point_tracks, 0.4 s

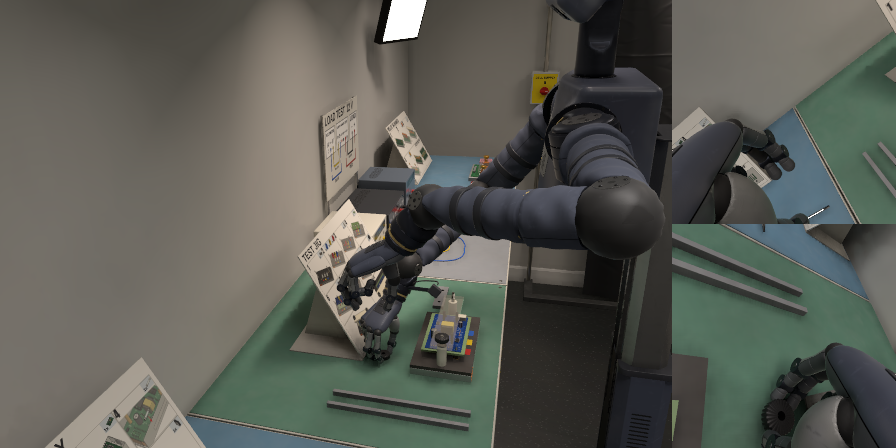R 115 314 1408, 4 93 36, -74 27 -62, 24, tips 16 26 124, 24 66 125, 6 65 125, -10 40 63, -21 39 57. L 64 141 1041, 4 93 36, 95 7 -30, 40, tips 15 -19 124, 24 -74 125, 6 -75 125, -10 -40 66, -21 -39 60. Base. Camera 822, -5 -93 -36
0: (381.8, 309.2, 1.364)
1: (388.5, 348.9, 1.422)
2: (376.0, 356.4, 1.394)
3: (0.016, 0.026, 0.124)
4: (0.024, 0.066, 0.125)
5: (0.006, 0.065, 0.125)
6: (-0.010, 0.040, 0.063)
7: (-0.021, 0.039, 0.057)
10: (369.3, 240.0, 0.998)
11: (387.3, 303.6, 1.032)
12: (354.7, 299.8, 1.050)
13: (0.015, -0.019, 0.124)
14: (0.024, -0.074, 0.125)
15: (0.006, -0.075, 0.125)
16: (-0.010, -0.040, 0.066)
17: (-0.021, -0.039, 0.060)
base: (0.000, 0.000, 0.000)

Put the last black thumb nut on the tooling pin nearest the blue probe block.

0: (381.7, 308.5, 1.364)
1: (386.3, 349.5, 1.416)
2: (378.0, 354.5, 1.398)
3: (0.016, 0.039, 0.120)
4: (0.023, 0.058, 0.123)
5: (0.006, 0.058, 0.123)
6: (-0.010, 0.040, 0.059)
7: (-0.021, 0.039, 0.054)
10: (369.4, 240.0, 0.998)
11: (387.3, 303.6, 1.032)
12: (354.7, 299.8, 1.050)
14: (0.024, -0.075, 0.125)
